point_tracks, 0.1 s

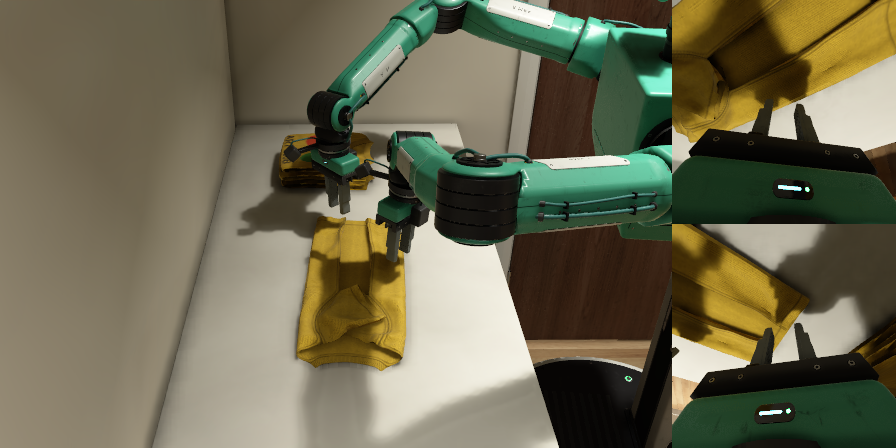R 6 -42 1545, 8 86 51, -58 -38 72, 31. L 119 50 1397, -7 85 53, 65 -37 67, 32. Base. Camera 862, -1 -84 -54
0: (333.4, 151.3, 1.484)
1: (345.2, 207.6, 1.527)
2: (331.2, 198.9, 1.564)
10: (405.1, 194.3, 1.334)
11: (405.7, 243.9, 1.415)
12: (389.5, 254.6, 1.380)
base: (0.000, 0.000, 0.000)

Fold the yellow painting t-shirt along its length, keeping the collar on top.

0: (329.3, 151.7, 1.487)
1: (340.1, 208.5, 1.528)
2: (329.3, 198.9, 1.568)
10: (404.9, 188.9, 1.354)
11: (404.1, 238.1, 1.435)
12: (389.9, 249.0, 1.398)
base: (0.000, 0.000, -0.001)
